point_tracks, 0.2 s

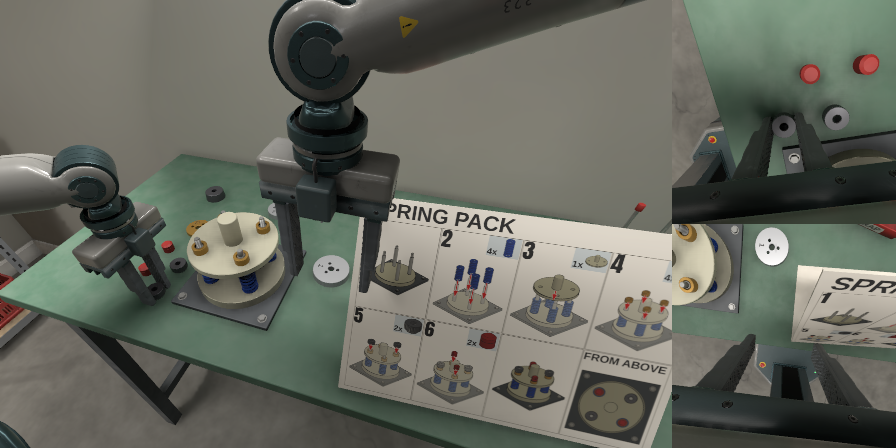R -8 60 408, 0 75 66, 96 19 -22, 80. L -349 128 619, 0 75 66, 31 -63 71, 31. Base. Head 17 41. Camera 522, 0 -75 -66
0: (327.7, 194.0, 0.328)
1: (292.5, 261.6, 0.418)
2: (367.6, 279.4, 0.397)
10: (127.8, 245.4, 0.540)
11: (163.4, 279.3, 0.637)
12: (144.5, 299.8, 0.601)
base: (0.000, 0.000, 0.000)
head: (0.298, 0.721)

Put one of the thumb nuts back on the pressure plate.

0: (327.6, 193.9, 0.328)
1: (292.4, 261.5, 0.419)
2: (367.5, 279.3, 0.397)
10: (126.4, 243.1, 0.537)
11: (160.6, 279.4, 0.631)
12: (145.2, 296.0, 0.601)
